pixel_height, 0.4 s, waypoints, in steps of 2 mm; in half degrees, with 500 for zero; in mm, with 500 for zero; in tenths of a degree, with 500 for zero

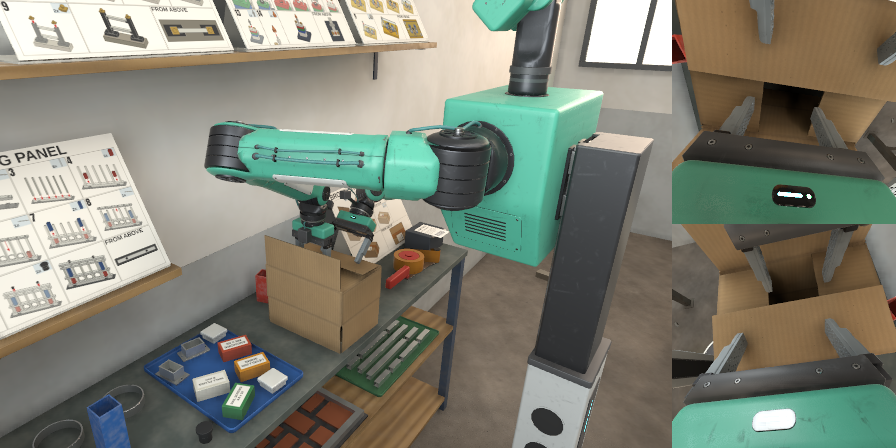R 18 606 1231, -42 70 -58, -81 0 59, 109. L -59 609 1177, -1 100 -1, 80 0 -60, 80. Base. Camera 1619, 0 39 92, 100 -1 0

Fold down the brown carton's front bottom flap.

R340255503501500500500 L317242535500453500484 B500500500
